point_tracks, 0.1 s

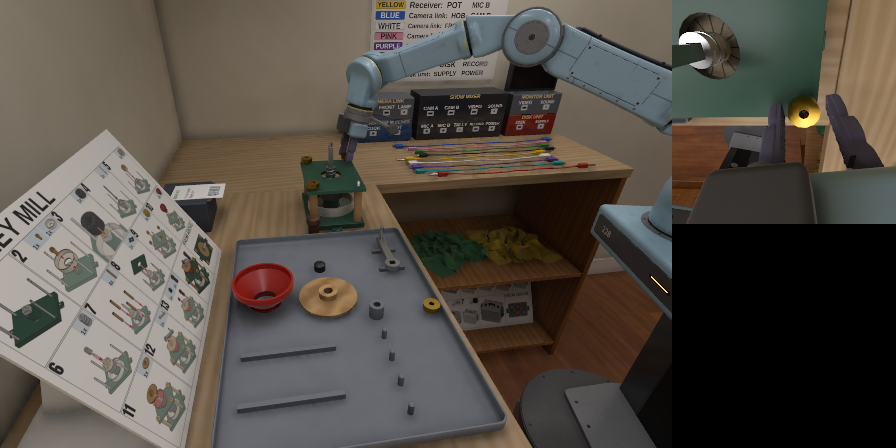R 32 -169 945, -22 88 43, -33 -48 82, 37. Camera 451, 0 -86 -50
0: (359.6, 106.0, 0.894)
1: (351.9, 158.8, 0.922)
2: (343.8, 151.2, 0.969)

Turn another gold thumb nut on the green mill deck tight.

0: (359.5, 104.8, 0.905)
1: (357.7, 157.5, 0.930)
2: (342.3, 151.4, 0.967)
